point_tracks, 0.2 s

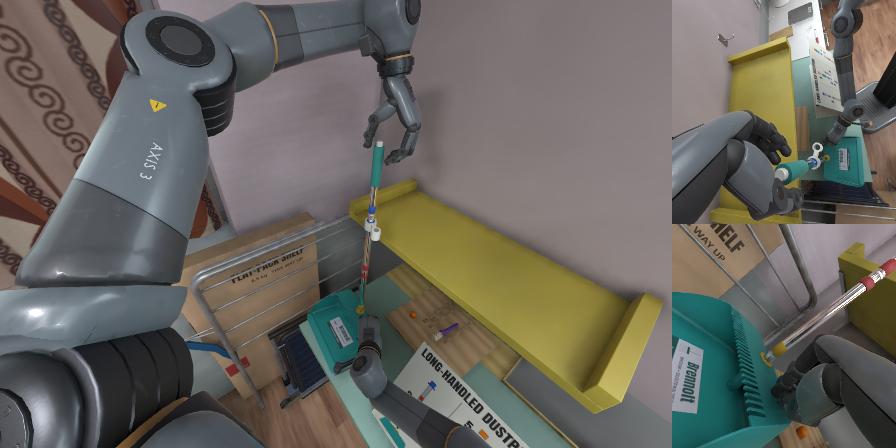R 113 360 810, 26 40 88, 1 -91 41, 0, tips 13 46 119, 24 51 125, 6 54 127, -13 51 121. L 95 -159 505, -40 60 69, -82 -58 2, 40, tips 17 -18 123, 26 -75 124, 6 -75 125, -15 -75 121. Head 29 38. Camera 1699, 0 -79 -61
0: (362.5, 327.6, 0.704)
1: (368.1, 331.0, 0.805)
2: (367.8, 324.6, 0.814)
3: (0.013, 0.046, 0.119)
4: (0.024, 0.051, 0.125)
5: (0.006, 0.054, 0.127)
6: (-0.013, 0.051, 0.121)
10: (415.1, 94.3, 0.421)
11: (367.8, 140.9, 0.505)
12: (390.9, 157.0, 0.504)
13: (0.017, -0.018, 0.123)
14: (0.026, -0.075, 0.124)
15: (0.006, -0.075, 0.125)
16: (-0.015, -0.075, 0.121)
head: (0.504, 0.664)

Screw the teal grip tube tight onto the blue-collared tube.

0: (363.2, 328.4, 0.714)
1: (368.9, 332.4, 0.814)
2: (368.6, 326.0, 0.823)
3: (0.015, 0.044, 0.120)
4: (0.024, 0.050, 0.124)
5: (0.006, 0.051, 0.125)
10: (413.4, 93.1, 0.444)
11: (366.9, 143.0, 0.503)
12: (390.7, 155.2, 0.519)
14: (0.027, -0.075, 0.124)
